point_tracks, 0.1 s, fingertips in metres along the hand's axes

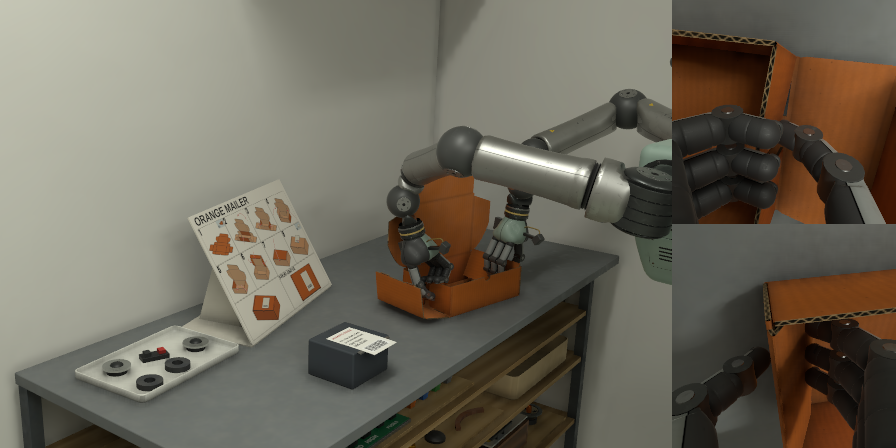R 424 124 2103, -15 96 25, -77 5 -64, 25, tips 0 -19 144, 23 24 146, 0 23 146, -23 23 146. L 223 164 1964, 30 93 22, -73 37 -58, 0, tips 0 0 145, 23 -11 108, 0 -11 108, -23 -11 108. Base. Camera 721, 2 -96 -27
0: (512.6, 226.6, 2.073)
1: (508.5, 271.3, 2.117)
2: (497.2, 272.8, 2.088)
3 thumb: (0.000, -0.019, 0.144)
4 index: (0.023, 0.024, 0.146)
5 middle: (0.000, 0.023, 0.146)
6 ring: (-0.023, 0.023, 0.146)
10: (415.7, 245.6, 1.937)
11: (426.9, 294.3, 1.958)
12: (432.5, 290.7, 1.970)
13 thumb: (0.000, 0.000, 0.145)
14 index: (0.023, -0.011, 0.108)
15 middle: (0.000, -0.011, 0.108)
16 ring: (-0.023, -0.011, 0.108)
base: (0.000, 0.000, 0.000)

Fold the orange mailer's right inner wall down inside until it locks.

0: (515.6, 228.5, 2.075)
1: (508.5, 272.8, 2.120)
2: (498.2, 273.7, 2.093)
4 index: (0.023, 0.021, 0.146)
5 middle: (0.000, 0.022, 0.146)
6 ring: (-0.023, 0.021, 0.146)
10: (415.7, 249.4, 1.939)
11: (427.0, 298.2, 1.958)
12: (432.6, 294.7, 1.970)
14 index: (0.023, -0.010, 0.111)
16 ring: (-0.023, -0.012, 0.111)
